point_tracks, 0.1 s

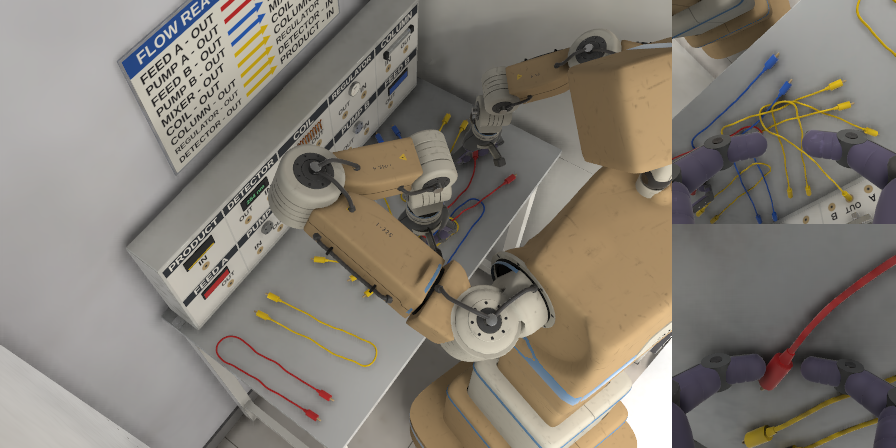R 330 -160 1668, 1 33 94, -92 37 -12, 22, tips 0 -20 130, 0 19 130. L 158 42 1300, 7 44 89, -96 27 -6, 22, tips 0 20 130, 0 -19 130. Base. Camera 1390, -9 -50 -86
0: (481.9, 134.1, 1.555)
1: (480.4, 153.3, 1.671)
2: (464.6, 159.6, 1.666)
3: (0.000, -0.020, 0.130)
4: (0.000, 0.019, 0.130)
10: (421.9, 216.5, 1.193)
11: (408.6, 248.6, 1.299)
12: (430.0, 242.5, 1.302)
13: (0.000, 0.020, 0.130)
14: (0.000, -0.019, 0.130)
base: (0.000, 0.000, 0.000)

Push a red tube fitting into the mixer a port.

0: (484.4, 138.4, 1.550)
1: (480.2, 152.9, 1.669)
2: (464.3, 159.2, 1.664)
10: (421.9, 216.5, 1.193)
11: (408.5, 248.6, 1.299)
12: (430.0, 242.4, 1.302)
